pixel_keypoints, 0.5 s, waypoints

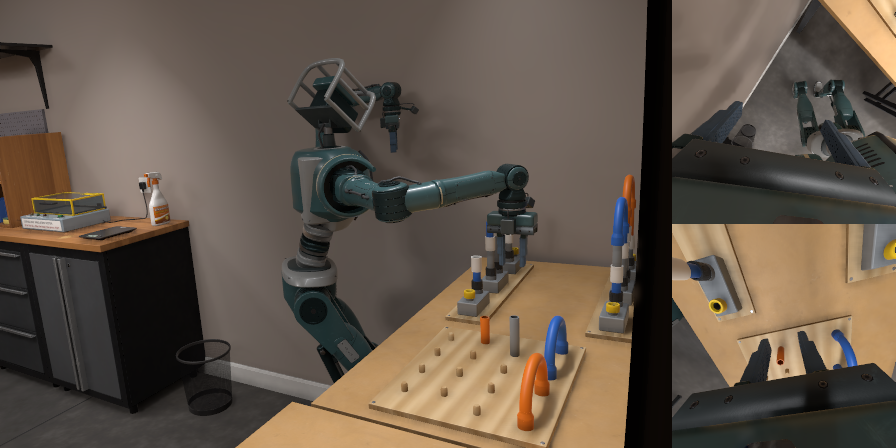R 436 91 1389, 7 98 21, 85 5 -53, 38. L 216 -283 2092, 8 98 20, -14 21 -97, 110. Base. Camera 585, -8 -98 -21

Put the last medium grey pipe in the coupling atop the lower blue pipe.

R676540393663616396690621394 B500500500
